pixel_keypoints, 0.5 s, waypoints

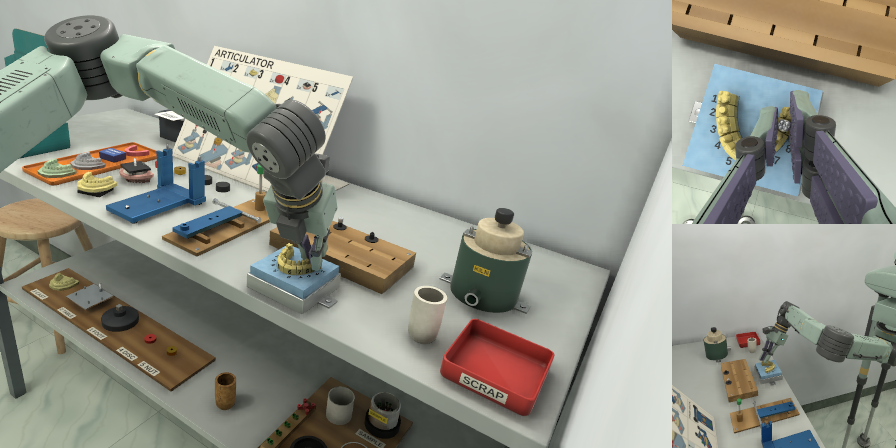R -37 42 796, 8 57 82, 94 23 -26, 9. Base. Camera 461, 10 -89 -43

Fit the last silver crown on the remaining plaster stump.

R465469500464534501487544498 B500500500
